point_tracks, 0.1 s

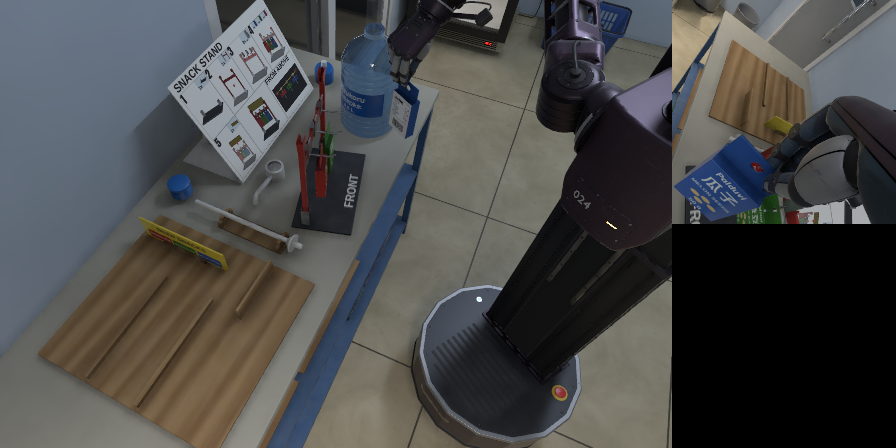R 131 -276 894, -9 55 83, -75 51 -42, 0, tips 13 35 105, 20 45 105, 6 44 105, -8 36 47, -18 35 43. Base. Camera 962, 0 -57 -82
0: (419.2, 20.5, 0.794)
1: (407.4, 75.7, 0.898)
2: (400.2, 79.7, 0.890)
3: (0.013, 0.035, 0.105)
4: (0.020, 0.045, 0.105)
5: (0.006, 0.044, 0.105)
6: (-0.008, 0.036, 0.047)
7: (-0.018, 0.035, 0.043)
base: (0.000, 0.000, 0.000)

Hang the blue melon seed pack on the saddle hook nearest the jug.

0: (418.9, 20.3, 0.795)
1: (407.3, 75.6, 0.898)
2: (400.0, 79.6, 0.890)
3: (0.014, 0.049, 0.099)
4: (0.019, 0.039, 0.102)
5: (0.004, 0.036, 0.102)
6: (-0.008, 0.035, 0.047)
7: (-0.018, 0.034, 0.044)
base: (-0.038, -0.004, 0.000)
